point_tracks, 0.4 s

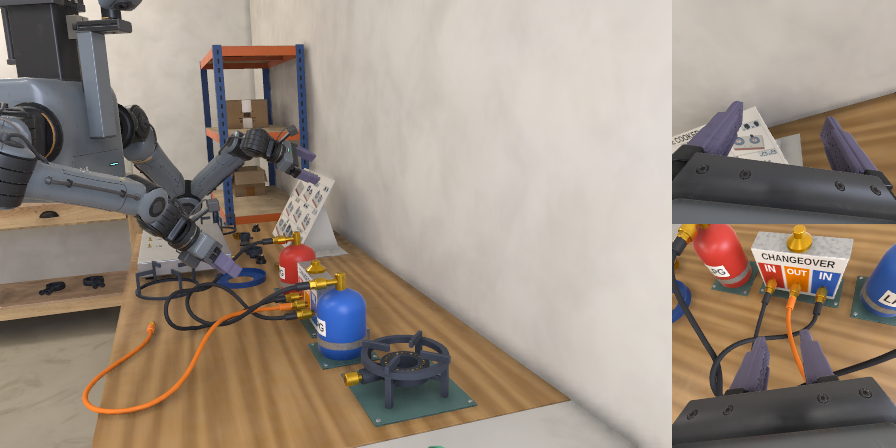R -240 100 1243, 56 56 61, 66 14 -74, 38. L -73 -176 1743, 79 30 53, 15 75 -64, 94. Base. Camera 1344, -3 -98 -21
0: (189.3, 238.7, 1.170)
1: (221.4, 265.1, 1.265)
2: (234.9, 270.2, 1.222)
10: (279.6, 153.2, 1.679)
11: (314.0, 179.9, 1.707)
12: (309.7, 155.0, 1.780)
base: (0.000, 0.000, 0.000)

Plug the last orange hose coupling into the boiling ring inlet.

0: (156.2, 237.2, 1.107)
1: (181.5, 264.1, 1.212)
2: (201.2, 267.4, 1.183)
10: (279.6, 153.1, 1.679)
11: (314.0, 179.9, 1.707)
12: (309.7, 154.9, 1.780)
